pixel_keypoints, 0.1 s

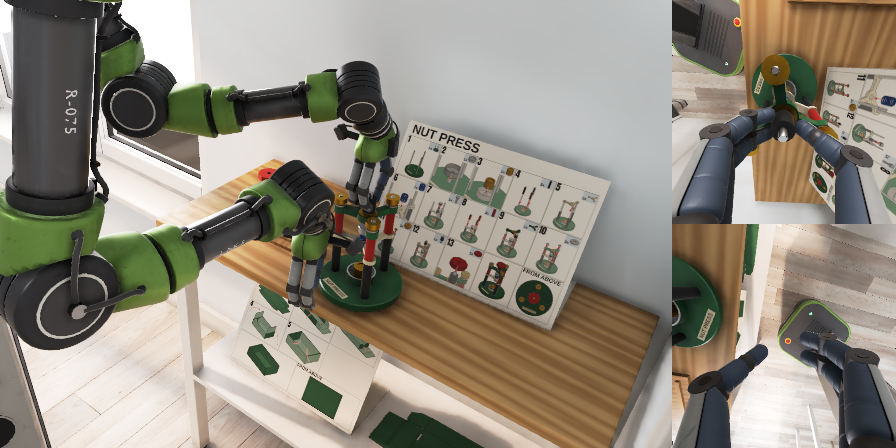R -45 111 1000, -7 84 54, -28 51 -81, 35, tips 0 -26 145, 12 25 146, -12 25 146. L 63 -47 1112, -7 84 54, 61 -39 69, 22, tips 0 21 145, 12 -18 147, -12 -18 147. Base. Camera 770, 7 -84 -55

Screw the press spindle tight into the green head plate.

R475509500478582502467614498t500499500i500501500m500500500 L539373499533453501532468499t500499500i500500500m500501500 B500500500
